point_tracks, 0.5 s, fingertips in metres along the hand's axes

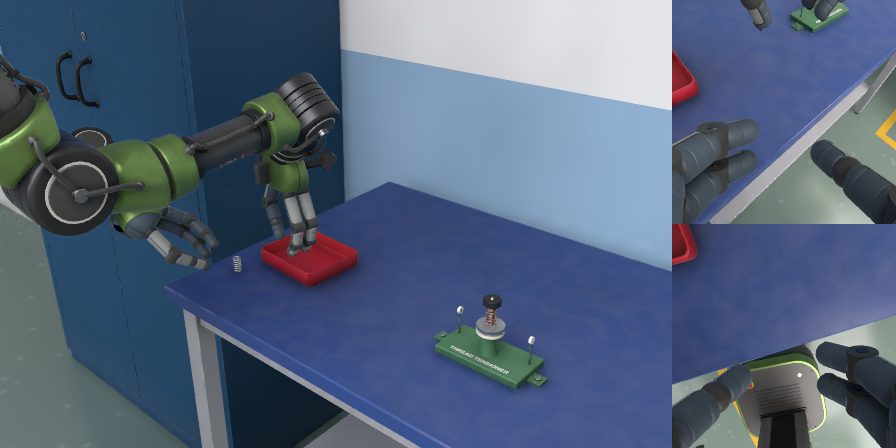R -73 21 1180, 3 90 43, 55 35 -76, 42, tips 0 -30 145, 12 29 146, -12 29 146. L -209 47 1191, 81 54 25, -1 44 -90, 34, tips 0 26 146, 12 -25 146, -12 -25 146. Base. Camera 708, -3 -90 -44
0: (282.8, 164.6, 1.128)
1: (278.0, 229.6, 1.204)
2: (298.0, 244.1, 1.156)
3 thumb: (0.000, -0.030, 0.145)
4 index: (0.012, 0.029, 0.146)
5 middle: (-0.012, 0.029, 0.146)
10: (135.3, 211.4, 1.162)
11: (199.0, 261.0, 1.167)
12: (204.9, 244.8, 1.216)
13 thumb: (0.000, 0.026, 0.146)
14 index: (0.012, -0.025, 0.146)
15 middle: (-0.012, -0.025, 0.146)
base: (0.000, 0.000, 0.000)

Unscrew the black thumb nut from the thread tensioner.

0: (284.4, 165.1, 1.128)
1: (279.4, 230.1, 1.204)
2: (299.6, 244.6, 1.156)
4 index: (0.012, 0.029, 0.147)
5 middle: (-0.012, 0.029, 0.147)
10: (136.8, 211.8, 1.161)
11: (200.4, 261.5, 1.167)
12: (206.3, 245.2, 1.216)
13 thumb: (0.000, 0.026, 0.145)
base: (0.051, -0.073, 0.000)
